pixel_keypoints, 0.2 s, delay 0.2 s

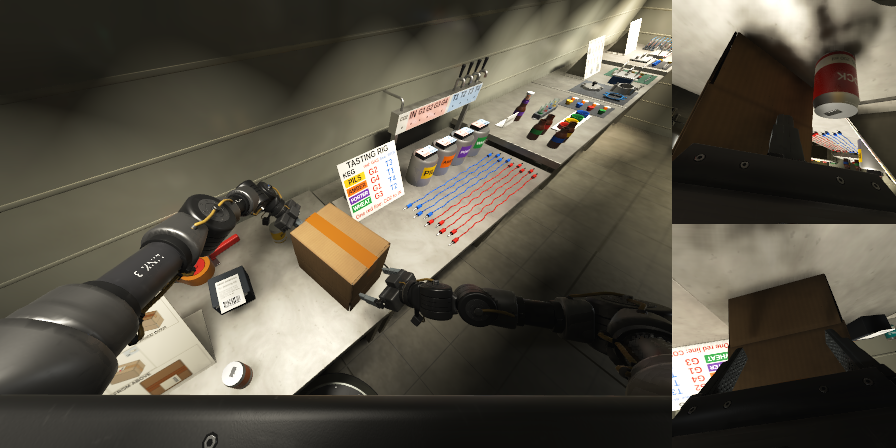R 124 188 710, -56 2 83, -68 56 -47, 110. L -108 25 849, 68 57 46, 21 -75 63, 0. Base. Head 0 50. Camera 785, 0 -64 -77

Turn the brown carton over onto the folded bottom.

R565597505547563507522608501 L447482491473507492472513492 E499500
